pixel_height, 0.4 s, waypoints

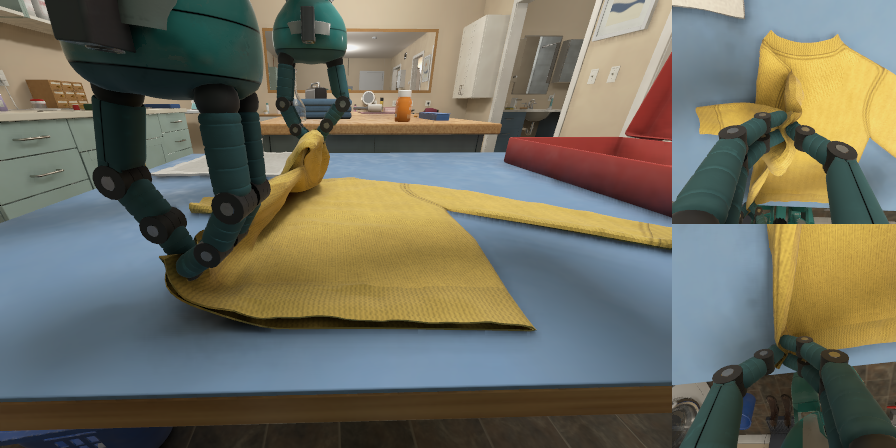R -91 82 152, -10 100 1, 99 10 -13, 0, tips 0 -8 146, 12 3 147, -12 4 147. L -32 38 392, -1 100 -1, 100 1 3, 0, tips 0 9 145, 12 -5 147, -12 -5 147. Base. Head 0 24. Camera 131, 0 41 91, 100 0 0

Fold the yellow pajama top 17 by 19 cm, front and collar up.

R214245052499497513500t500522488i500483491m500484492 L325145078500503500500t500478488i500518490m500516491 B500500500 E500499
